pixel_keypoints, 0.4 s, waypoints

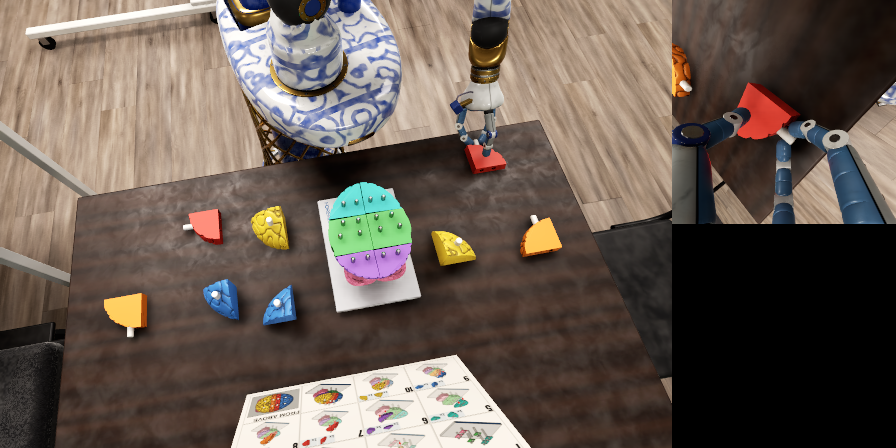R 343 -201 935, 12 78 61, -12 -60 79, 38, tips 0 -51 147, 13 7 147, -13 7 147. Base. Camera 1566, -3 -38 -92

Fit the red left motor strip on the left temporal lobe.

R645301496643380504636370490t500500500i491498497m507498498 B500500500
